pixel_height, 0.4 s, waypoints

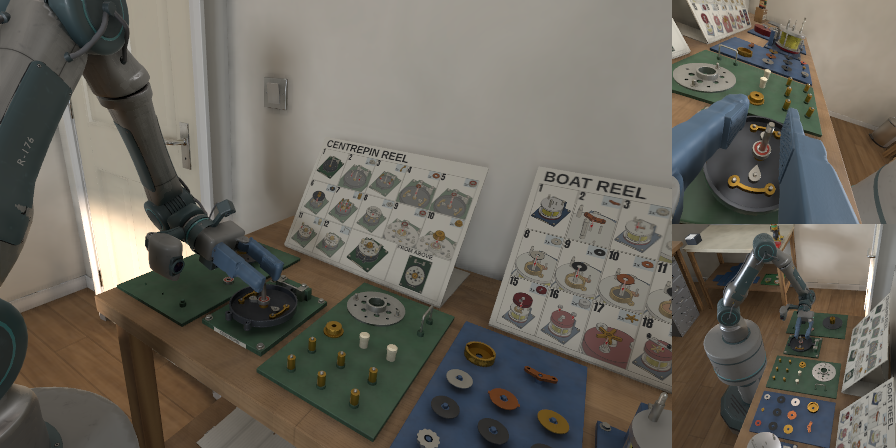R -108 348 591, 79 28 -54, -55 -5 -83, 38. Base. Camera 431, 3 37 93, 100 -7 0

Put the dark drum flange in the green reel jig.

R252248114522502530500 B500500500
